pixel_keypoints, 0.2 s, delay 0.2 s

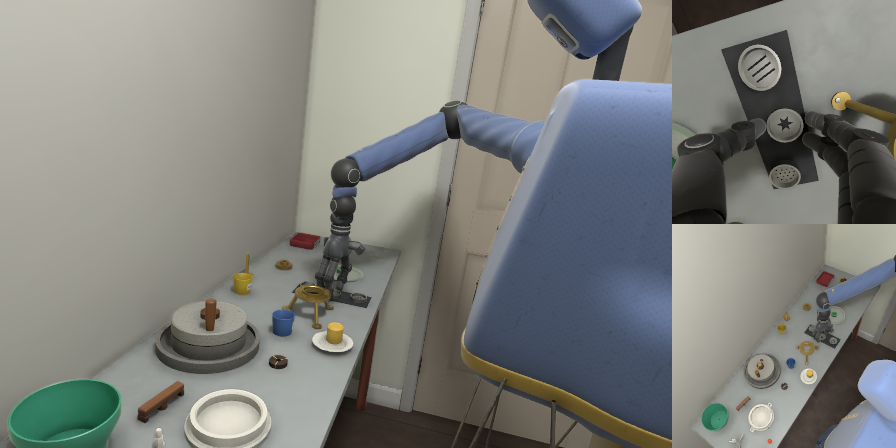R -6 198 1429, -10 96 25, -53 16 -83, 50, tips 0 -35 176, 15 37 177, -15 37 177. Base. Camera 579, 11 -96 -25

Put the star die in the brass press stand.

R501543501503592504490603499t500494501i500503502m500503502 B500500500
